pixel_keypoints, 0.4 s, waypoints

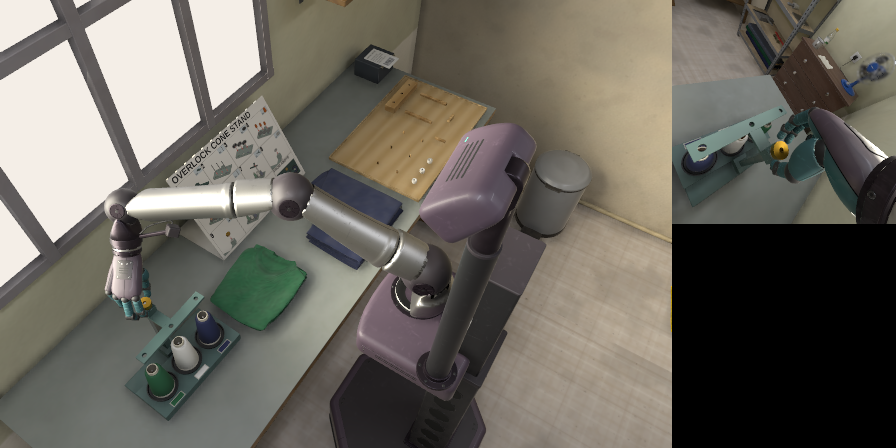R -434 178 1241, -1 59 81, -5 80 -59, 34, tips 15 22 125, 24 71 125, 7 72 125, -10 41 66, -22 39 59. Base. Camera 1363, 1 -61 -79

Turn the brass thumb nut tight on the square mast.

R294575501313599503306635499t500500500i500500500m500500500r500500500l500500500 B500500500
